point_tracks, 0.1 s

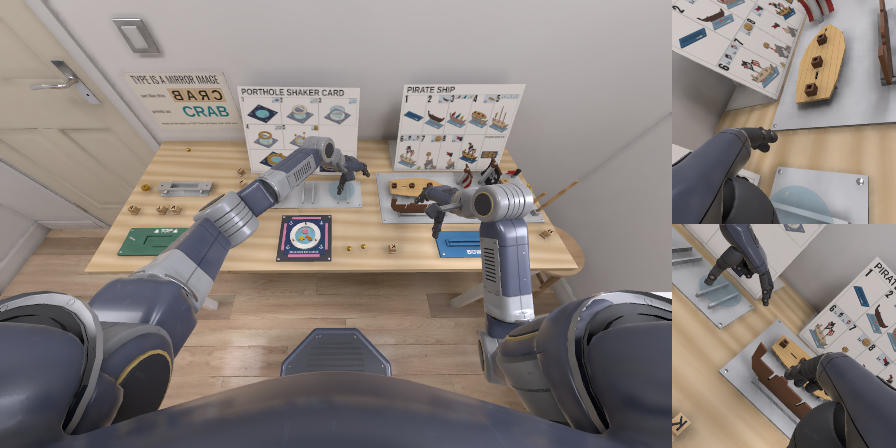R 256 -21 629, 0 53 85, -18 -83 52, 96, tips 15 -12 123, 21 106 124, 4 106 125, -13 107 122, -28 104 102. L 54 -142 808, 1 52 85, -79 53 -32, 96, tips 15 6 125, 23 -123 116, 4 -123 122, -9 -37 59, -21 -38 54. Base. Head 0 58. Camera 667, 0 -53 -85
0: (443.6, 187.1, 0.528)
1: (434.5, 233.2, 0.599)
2: (418.3, 199.4, 0.660)
3: (0.015, -0.012, 0.123)
4: (0.021, 0.106, 0.124)
5: (0.004, 0.106, 0.125)
6: (-0.013, 0.107, 0.122)
7: (-0.028, 0.104, 0.102)
10: (351.8, 157.9, 0.706)
11: (337.4, 191.3, 0.790)
12: (361.9, 176.1, 0.827)
13: (0.015, 0.006, 0.125)
14: (0.023, -0.123, 0.116)
15: (0.004, -0.123, 0.122)
16: (-0.009, -0.037, 0.059)
17: (-0.021, -0.038, 0.054)
base: (0.000, 0.000, 0.000)
head: (-0.002, 1.013)

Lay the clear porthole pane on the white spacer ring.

0: (443.5, 187.1, 0.528)
1: (434.6, 233.2, 0.599)
2: (418.3, 199.4, 0.660)
10: (347.6, 157.7, 0.707)
11: (333.5, 191.2, 0.790)
12: (358.2, 176.0, 0.827)
14: (0.023, -0.124, 0.115)
16: (-0.010, -0.038, 0.058)
17: (-0.021, -0.038, 0.055)
